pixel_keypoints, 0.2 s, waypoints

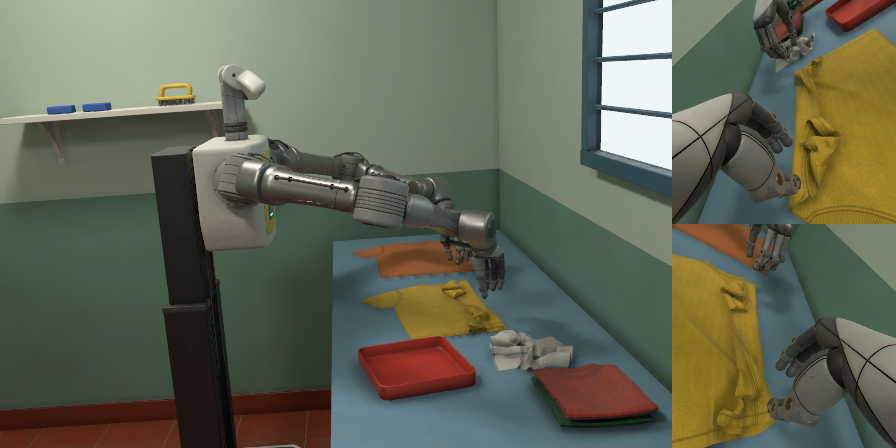R 397 172 1740, 10 96 27, 46 -28 84, 37, tips 14 24 134, 25 78 136, 6 78 135, -11 79 131. L 368 105 2049, 9 98 17, -43 -12 90, 37, tips 14 -24 134, 24 -78 136, 7 -77 135, -12 -78 132. Base. Camera 1482, -7 -97 -22

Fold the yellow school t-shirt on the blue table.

R653535504653604505653595504t500500500i500500499m500499500r500500500 L621496503618549506628556500t500500500i500500500m500500500 B500499500
